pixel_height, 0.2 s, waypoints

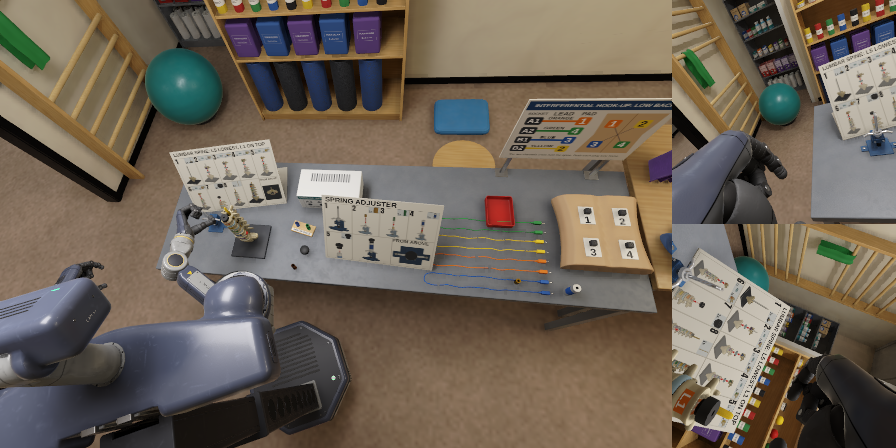R -566 958 492, 56 35 75, -80 2 59, 25, tips 16 19 106, 17 75 108, 7 43 74, -10 40 66, -21 39 59. L -902 962 279, 20 95 24, 30 17 -94, 30, tips 15 -16 124, 15 -78 125, 7 -43 74, -10 -40 66, -21 -39 59. Base. Camera 1305, -12 91 40, 99 14 0

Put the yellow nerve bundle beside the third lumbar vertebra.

R200213366500500500499t500500501i500500500m500500499r500500500l500500500 L100275343500500500501t500500500m500500500r500500500l500500500 B500500500
